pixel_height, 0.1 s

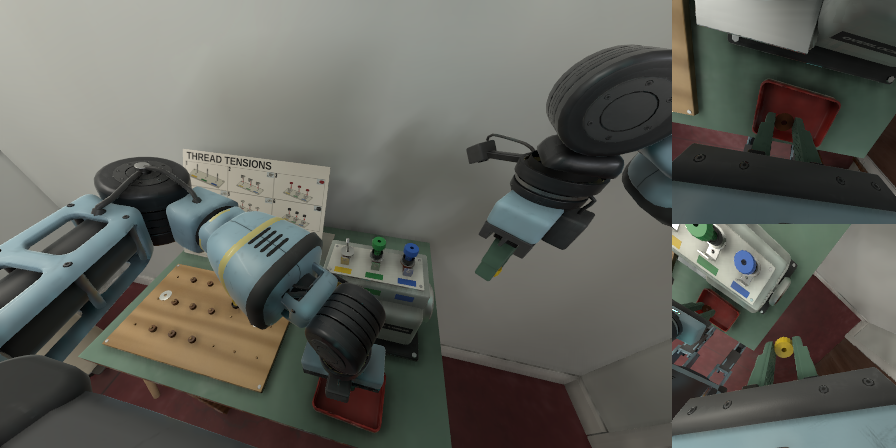R 222 253 200, 1 100 0, 79 0 61, 25. L 11 460 113, 0 100 0, 97 0 -23, 25. Base. Head 13 41. Camera 504, 0 66 75, 100 0 0

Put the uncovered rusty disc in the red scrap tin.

R491263251500500500494 L341380041500500500497 B500500500 E499500
